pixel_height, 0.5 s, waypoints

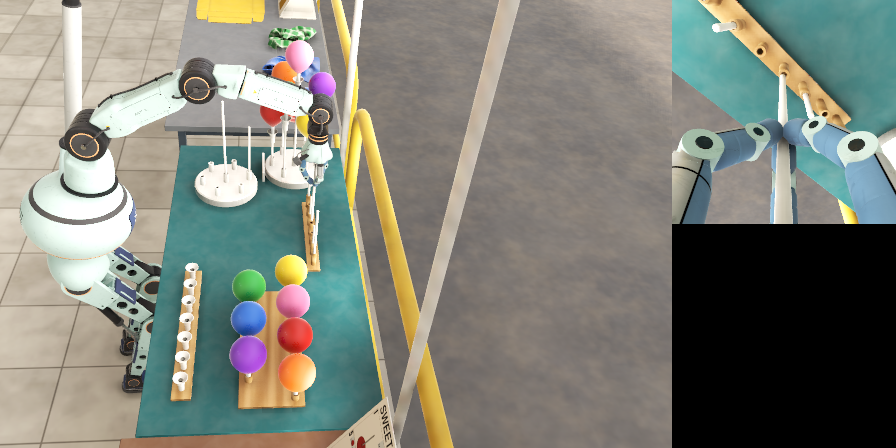R 33 1206 1613, -1 100 -2, -34 1 94, 3, tips 0 -9 145, 7 4 146, -9 5 146. Base. Camera 1435, 5 65 76, 100 -8 0

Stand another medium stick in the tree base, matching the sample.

R261157248501505500498t500509495i487493492m512493493
